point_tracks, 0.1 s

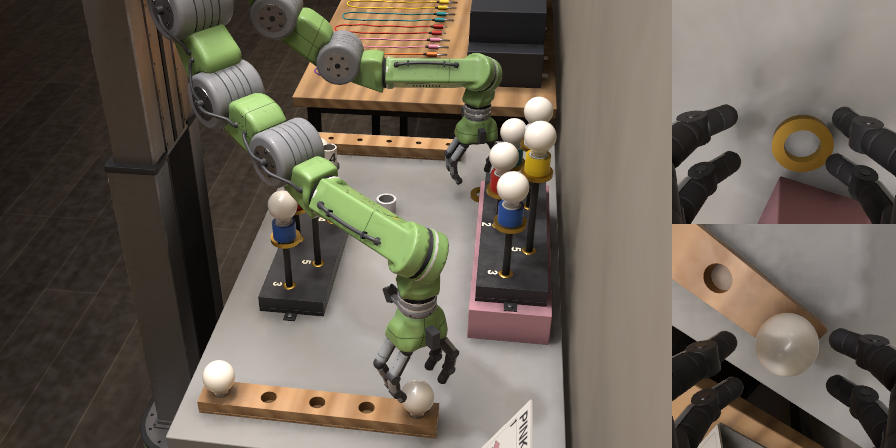R 130 250 1442, 4 83 56, 87 -30 39, 61, tips 19 -39 146, 18 38 147, -18 39 147, -18 -39 147. L 320 -118 2078, 3 83 56, 99 -11 12, 63, tips 19 40 146, 18 -39 146, -18 -39 146, -18 39 146. Base. Camera 1121, -4 -83 -56
0: (415.9, 320.7, 1.375)
1: (393.8, 387.1, 1.426)
2: (435.7, 368.4, 1.458)
3: (0.019, -0.039, 0.146)
4: (0.018, 0.038, 0.147)
5: (-0.018, 0.039, 0.147)
6: (-0.018, -0.039, 0.147)
10: (475.4, 126.4, 2.011)
11: (489.4, 170.4, 2.083)
12: (455.1, 174.1, 2.073)
13: (0.019, 0.040, 0.146)
14: (0.018, -0.039, 0.146)
15: (-0.018, -0.039, 0.146)
16: (-0.018, 0.039, 0.146)
base: (0.000, 0.000, 0.000)

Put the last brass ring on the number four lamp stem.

0: (415.7, 320.8, 1.375)
1: (393.6, 387.1, 1.426)
2: (435.6, 368.5, 1.458)
4: (0.018, 0.039, 0.147)
10: (482.9, 134.5, 2.001)
11: (497.9, 179.7, 2.067)
12: (462.2, 181.1, 2.067)
14: (0.018, -0.040, 0.146)
15: (-0.018, -0.040, 0.146)
16: (-0.018, 0.040, 0.146)
